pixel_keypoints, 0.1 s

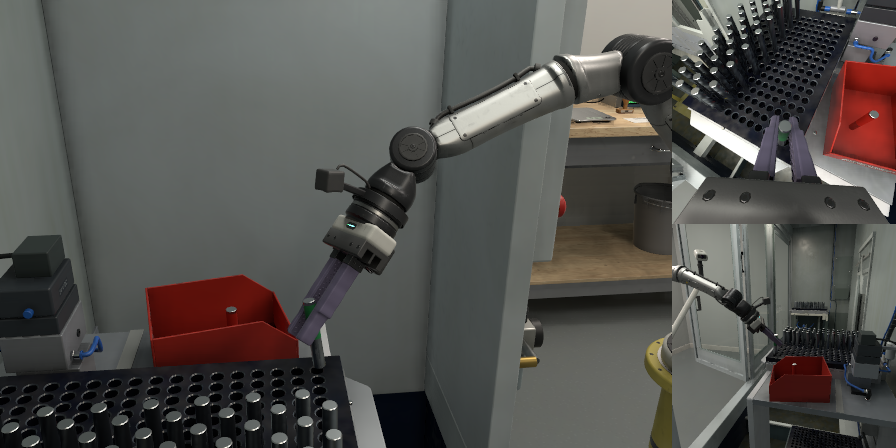R -37 119 709, -53 83 -14, -49 -17 86, 13. Camera 1431, 0 -93 -37

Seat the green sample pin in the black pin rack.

R522532504470669512462661496
